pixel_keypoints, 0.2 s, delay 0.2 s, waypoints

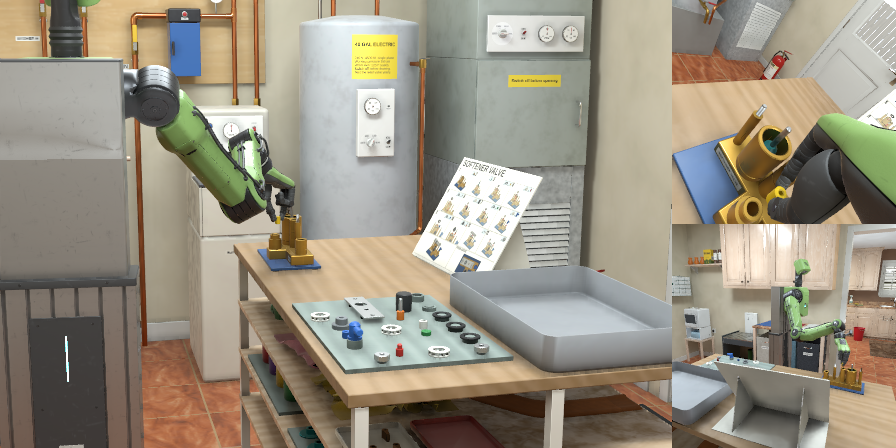R -152 -21 2607, 3 99 16, 76 -13 64, 3, tips 15 33 124, 16 58 126, 7 44 66, -10 41 59. Base. Camera 1401, 0 -98 -18

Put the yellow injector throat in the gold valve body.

R437431500435499502440498500t501506498i501494498m500500500r500500501 B500500500
